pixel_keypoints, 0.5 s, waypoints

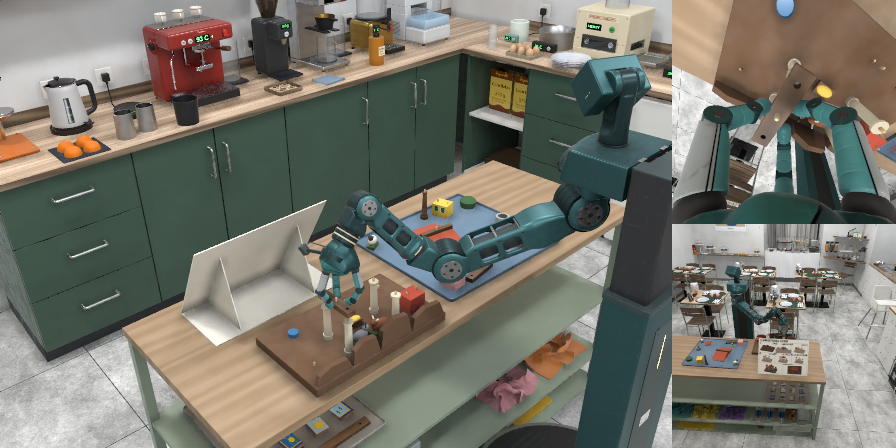R 7 183 1605, -2 89 46, 77 -28 57, 29, tips 0 -26 152, 18 10 151, -18 11 151. Base. Camera 1111, -4 -87 -49

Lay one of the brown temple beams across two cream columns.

R504550503497617505507610500t500507498i497496498m502496499 B500500500
